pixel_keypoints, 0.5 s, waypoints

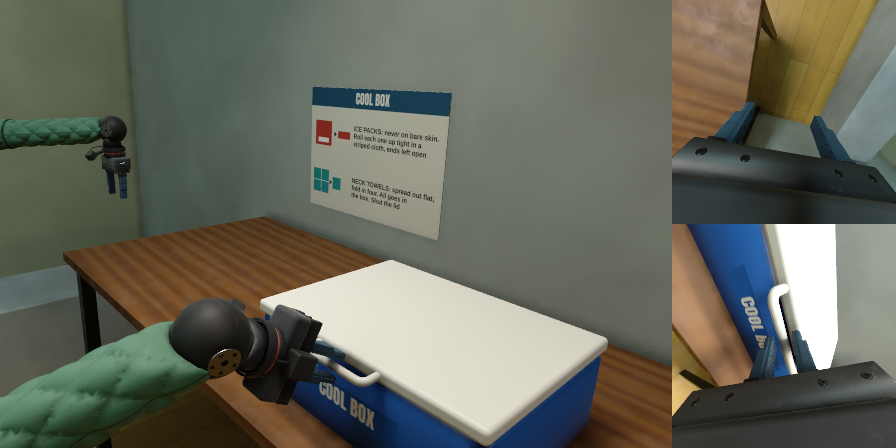R -8 197 703, 63 34 70, 40 -91 9, 24. L -733 -106 1689, -3 96 28, -72 -22 66, 79. Camera 525, 3 -96 -27

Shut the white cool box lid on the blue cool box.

R425686485 L279398500
